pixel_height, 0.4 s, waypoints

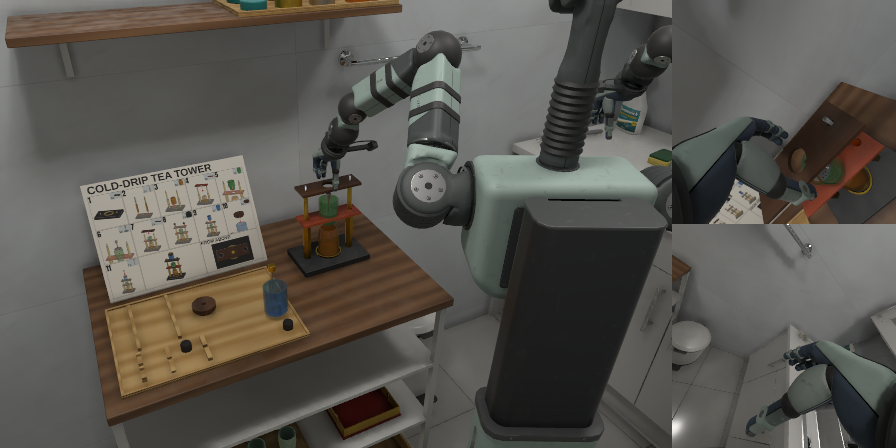R 612 452 1179, 0 100 0, 1 0 100, 81, tips 13 -10 103, 18 89 104, 3 90 105, -11 90 102. L -19 635 1265, -3 100 0, 46 1 -89, 67, tips 13 1 104, 20 -79 105, 6 -79 105, -8 -33 55. Base. Camera 879, 0 52 85, 100 0 0

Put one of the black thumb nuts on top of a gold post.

R599126428500500500500 L327174261500500500501t500500500i500500500m500500500r500500499 B500500500
